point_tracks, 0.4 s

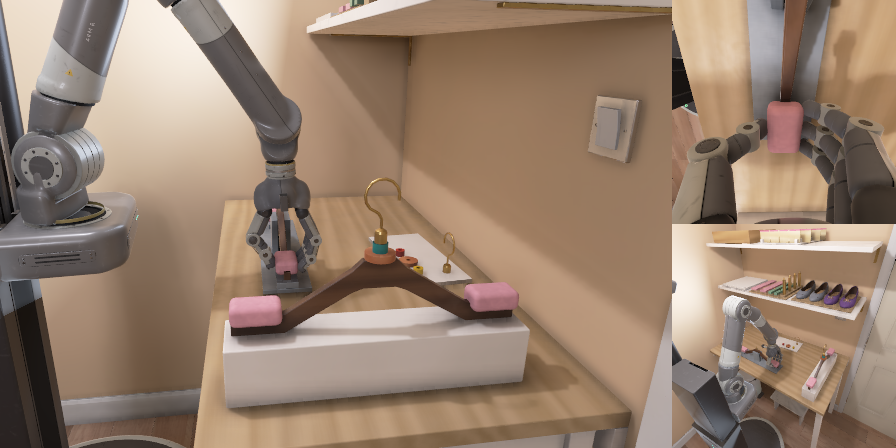R -105 70 1082, 2 95 32, 99 -7 15, 39, tips 0 -31 174, 30 31 178, 0 31 178, -30 31 178. Base. Camera 470, 2 -95 -32
0: (281.5, 201.4, 1.043)
1: (270.3, 257.7, 1.078)
2: (298.6, 255.4, 1.086)
3: (0.000, -0.031, 0.174)
4: (0.030, 0.031, 0.178)
5: (0.000, 0.031, 0.178)
6: (-0.030, 0.031, 0.178)
base: (0.000, 0.000, 0.000)

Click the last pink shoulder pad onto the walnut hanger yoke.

0: (281.6, 210.3, 1.049)
1: (274.1, 265.8, 1.085)
2: (295.0, 264.0, 1.091)
3: (0.000, 0.006, 0.157)
4: (0.030, 0.007, 0.171)
5: (0.000, 0.008, 0.171)
6: (-0.030, 0.008, 0.171)
